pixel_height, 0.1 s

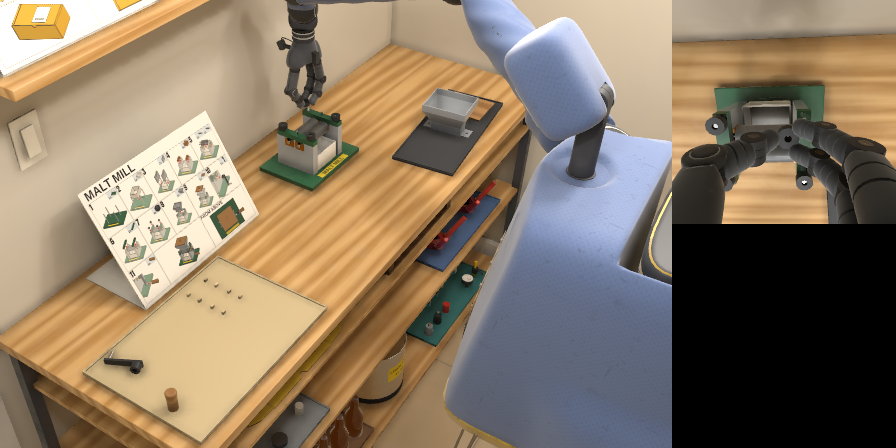R -79 1120 1947, 0 100 -1, 62 1 78, 12, tips 0 -17 176, 15 18 178, -15 16 177. Base. Camera 1297, 0 63 78, 100 -1 0

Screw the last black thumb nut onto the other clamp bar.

R306096171501493500489t500510496i500488496m500494498 B500500500
